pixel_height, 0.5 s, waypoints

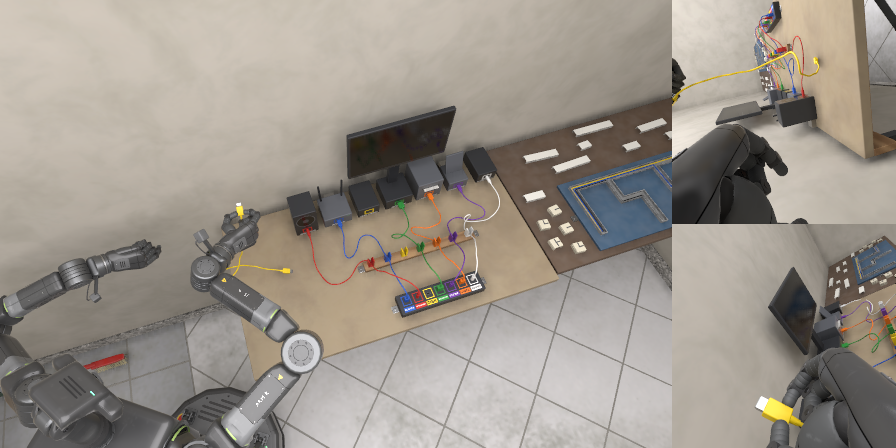R -303 1054 622, -24 33 91, 97 3 24, 5, tips 19 32 107, 18 60 108, 7 45 63, -10 43 56, -22 42 51. L -632 1233 605, 14 53 83, -99 0 17, 29, tips 15 -17 124, 15 -77 125, 6 -43 74, -10 -40 66, -21 -39 60. Base. Camera 1461, -3 88 48, 100 4 0

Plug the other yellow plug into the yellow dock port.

R221189525525505509495t500506497i502491496m500500500r500500500l500500500 L163250228500493500501t500500500m500500500r500500499l500500500 B500500500
